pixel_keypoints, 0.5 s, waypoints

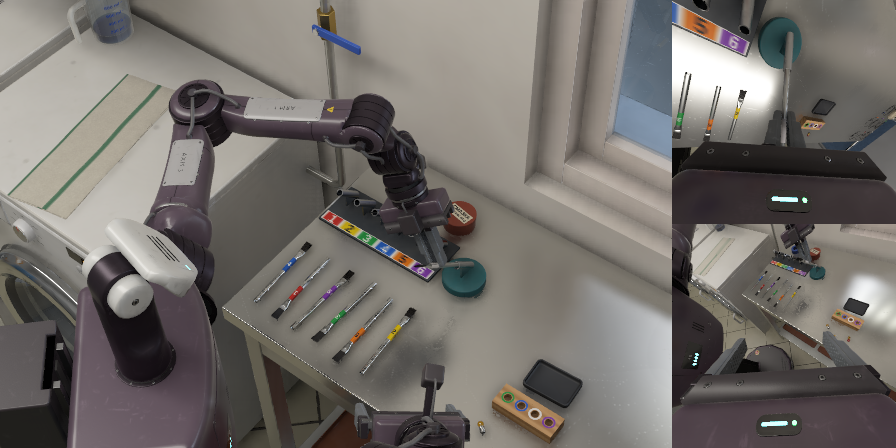R 92 251 1484, -9 -10 99, 100 3 9, 110. L 170 58 1896, 38 83 40, 86 -15 -49, 7. Camera 1612, -7 -65 -76

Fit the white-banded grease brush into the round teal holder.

R583820500520779500616781500 L585463519614549519603552517
